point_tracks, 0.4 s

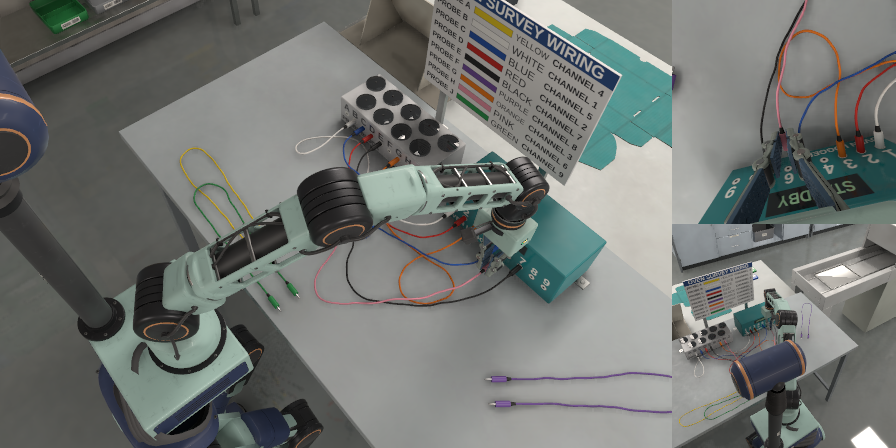R 315 84 1220, 1 54 84, -63 -65 43, 10. Base. Camera 1134, -2 -55 -84
0: (500.0, 232.8, 1.120)
1: (492.5, 268.4, 1.214)
2: (481.7, 258.6, 1.227)
base: (0.000, 0.000, 0.000)

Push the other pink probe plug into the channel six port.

0: (504.0, 229.5, 1.126)
1: (494.9, 263.6, 1.223)
2: (487.8, 257.1, 1.231)
